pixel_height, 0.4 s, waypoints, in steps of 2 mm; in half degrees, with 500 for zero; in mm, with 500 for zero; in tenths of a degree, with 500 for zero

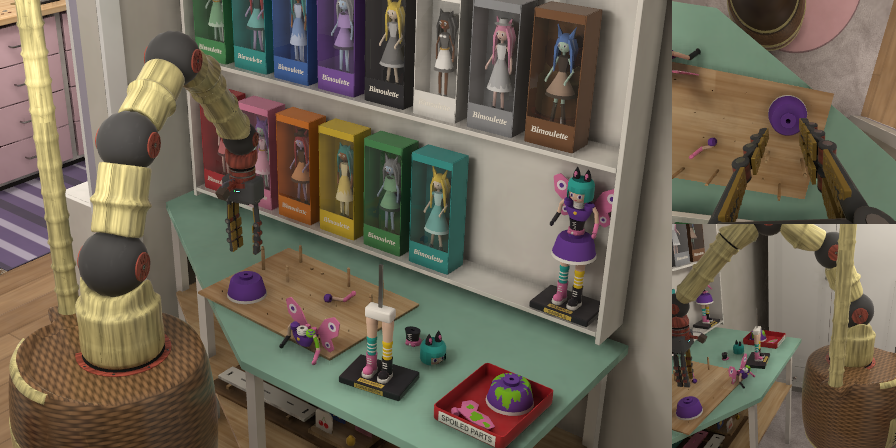R -228 1128 2220, 1 100 -1, -87 1 49, 46. Base. Camera 2064, 0 44 90, 100 1 0

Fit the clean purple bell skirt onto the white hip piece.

R245264435500500501500 B500500500
